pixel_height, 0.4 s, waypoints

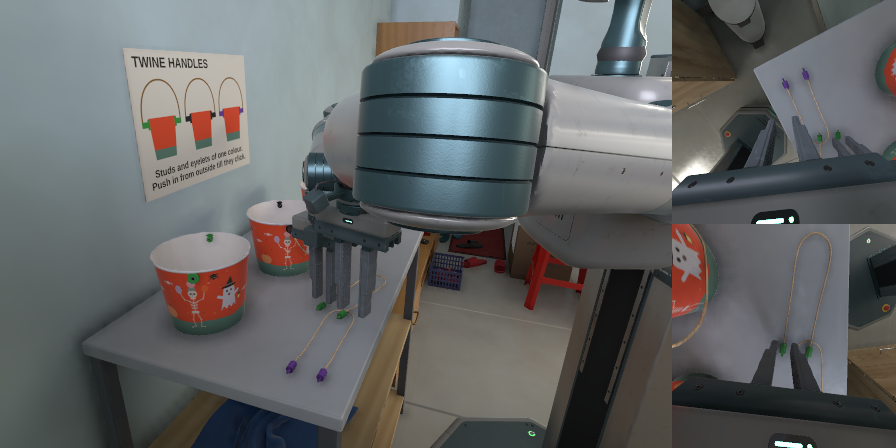R -17 438 745, 1 100 0, 81 0 -58, 24. L 35 358 578, 0 100 0, -80 0 59, 30. Base. Camera 470, 1 35 94, 100 -2 0

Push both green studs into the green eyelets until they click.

R323301014500500500500 L353303112
